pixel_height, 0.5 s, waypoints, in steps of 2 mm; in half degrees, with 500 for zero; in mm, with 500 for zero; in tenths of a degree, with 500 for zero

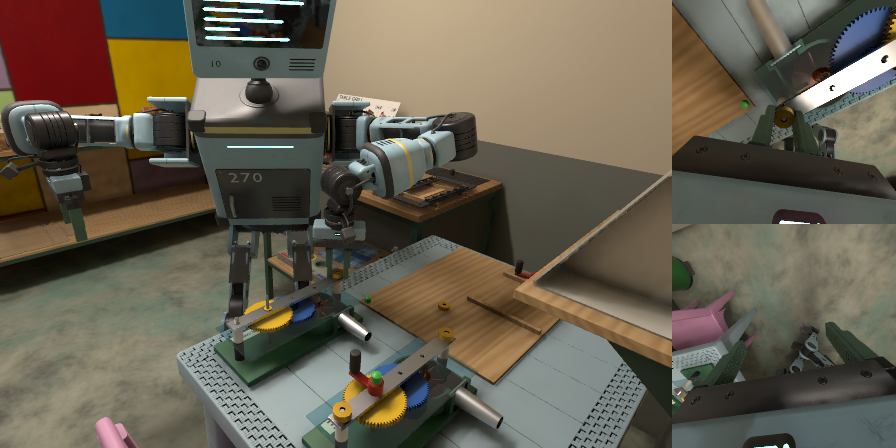R -560 377 823, 0 100 -1, -65 1 76, 110. L 15 476 818, -1 100 0, -100 -1 4, 25. Base. Camera 1308, 1 40 92, 100 -2 0

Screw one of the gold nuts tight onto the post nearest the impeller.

R074225466 L337271416500535500492 B500500500
